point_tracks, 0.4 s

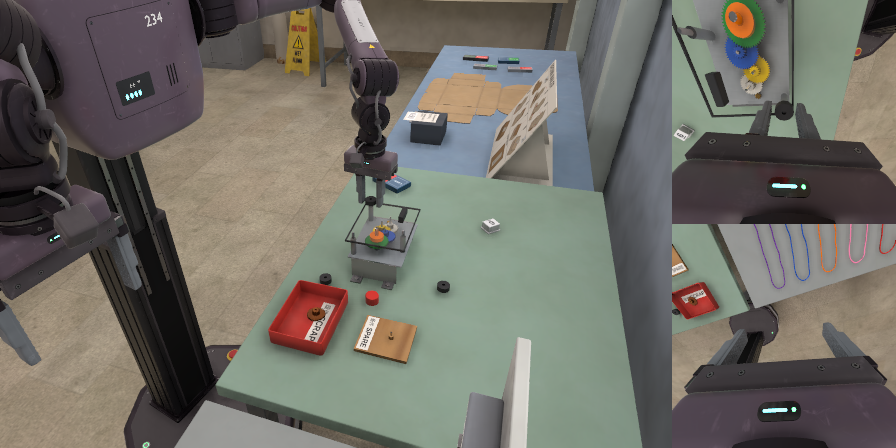R -264 91 503, 5 82 58, -53 51 -68, 110. L 81 -57 1122, 5 82 57, -89 -23 40, 34. Base. Camera 711, -5 -82 -58
0: (35.2, 215.4, 0.433)
1: (132.7, 274.1, 0.547)
2: (21.1, 353.7, 0.459)
10: (369.6, 151.6, 1.053)
11: (359.2, 195.8, 1.132)
12: (380.6, 200.7, 1.111)
base: (0.000, 0.000, 0.000)

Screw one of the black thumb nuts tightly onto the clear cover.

0: (35.5, 215.3, 0.434)
1: (133.0, 274.1, 0.547)
2: (21.5, 353.6, 0.459)
10: (369.3, 151.5, 1.054)
11: (359.3, 201.3, 1.113)
12: (379.7, 195.0, 1.132)
